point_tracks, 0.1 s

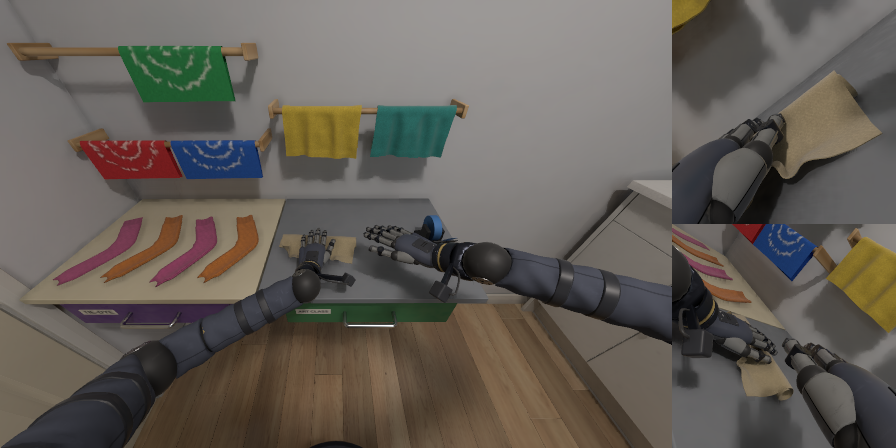R 141 106 575, -25 55 80, -62 -72 30, 30, tips 55 104 75, 26 144 97, 4 154 102, -17 145 98, -40 123 86. L -49 124 731, 3 41 91, -1 91 -41, 30, tips 55 -104 74, 27 -143 97, 4 -153 102, -17 -145 98, -40 -123 85. Base. Head 0 39. Camera 1319, 0 -78 -63
0: (414.9, 242.0, 0.479)
1: (396.8, 272.1, 0.567)
2: (383.2, 256.9, 0.582)
3: (0.055, 0.104, 0.075)
4: (0.026, 0.144, 0.097)
5: (0.004, 0.154, 0.102)
6: (-0.017, 0.145, 0.098)
7: (-0.040, 0.123, 0.086)
10: (316.0, 250.2, 0.621)
11: (319.6, 268.7, 0.721)
12: (320.2, 253.8, 0.741)
13: (0.055, -0.104, 0.074)
14: (0.027, -0.143, 0.097)
15: (0.004, -0.153, 0.102)
16: (-0.017, -0.145, 0.098)
17: (-0.040, -0.123, 0.085)
base: (0.000, 0.000, 0.000)
head: (-0.001, 0.681)

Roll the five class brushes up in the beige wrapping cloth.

0: (414.9, 241.9, 0.479)
1: (396.8, 272.1, 0.567)
2: (383.2, 256.9, 0.582)
5: (0.004, 0.153, 0.102)
7: (-0.040, 0.122, 0.086)
10: (315.9, 249.5, 0.624)
11: (319.4, 268.1, 0.723)
12: (320.0, 253.2, 0.743)
16: (-0.018, -0.145, 0.098)
17: (-0.039, -0.123, 0.085)
